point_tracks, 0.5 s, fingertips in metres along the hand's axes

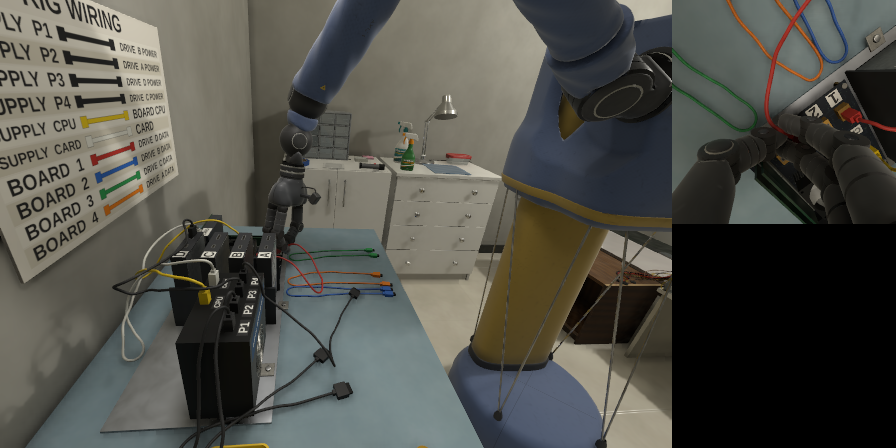R -136 54 772, -16 95 27, -53 15 -83, 0, tips 0 -7 178, 15 3 175, -15 1 175. Base. Camera 1231, 7 -91 -41
0: (287.8, 198.8, 0.739)
1: (284.9, 243.3, 0.780)
2: (279.6, 244.9, 0.763)
3 thumb: (0.000, -0.007, 0.178)
4 index: (0.015, 0.003, 0.175)
5 middle: (-0.015, 0.001, 0.175)
base: (0.000, 0.000, 0.000)

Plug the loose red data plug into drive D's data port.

0: (291.1, 195.6, 0.742)
1: (288.2, 240.2, 0.783)
2: (283.0, 241.7, 0.766)
3 thumb: (0.000, 0.001, 0.174)
4 index: (0.015, 0.004, 0.176)
5 middle: (-0.015, 0.001, 0.176)
base: (0.000, 0.000, -0.001)
